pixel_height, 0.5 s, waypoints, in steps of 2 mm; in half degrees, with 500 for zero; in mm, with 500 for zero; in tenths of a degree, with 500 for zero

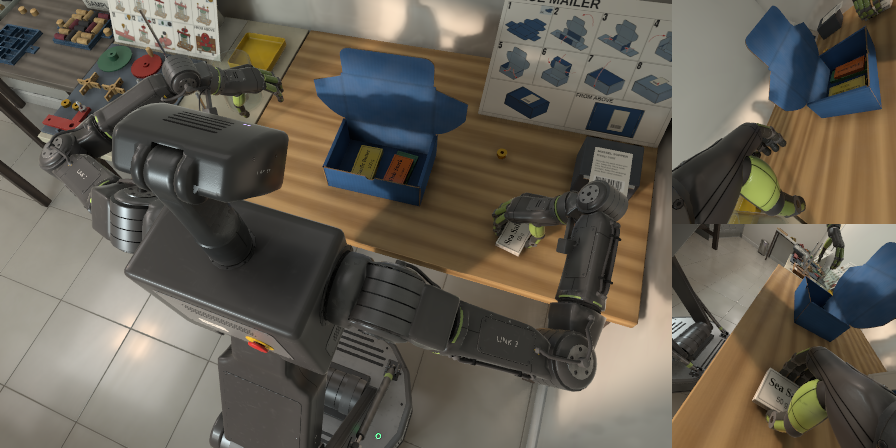R 262 968 476, -7 100 -4, -83 -4 55, 50, tips 16 14 124, 21 79 125, 4 79 125, -13 79 121, -27 89 109. L -298 832 808, 8 97 22, -92 16 -35, 76, tips 15 -1 124, 22 -92 125, 4 -93 125, -12 -93 122, -26 -91 109. Base. Camera 1866, -12 87 48, 99 14 0

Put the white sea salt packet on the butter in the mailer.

R515230461500500500485t501525495i499485498m501491498r500497499l500500501 L261104517500500500499t500500500m500500500r500500500l499497499 B500500500
